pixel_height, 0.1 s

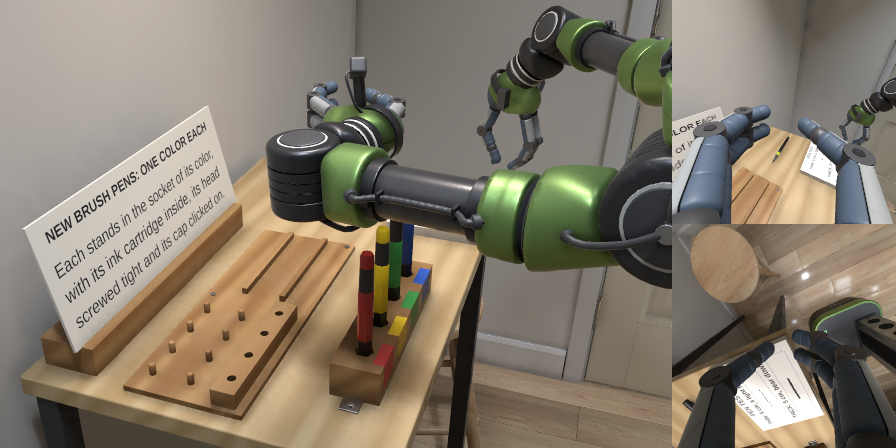R 299 529 1237, 0 100 0, 77 0 -63, 19, tips 0 -19 146, 12 17 147, -12 18 146. L 21 314 921, -10 0 100, 100 0 10, 30, tips 0 24 145, 12 -23 147, -12 -23 147. Base. Camera 585, 0 47 88, 100 -1 0

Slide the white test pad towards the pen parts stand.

R505159052500500500499t500500500i500500500m500500500 L350097270500500500499t500500500i500500500m500500500 B500500500
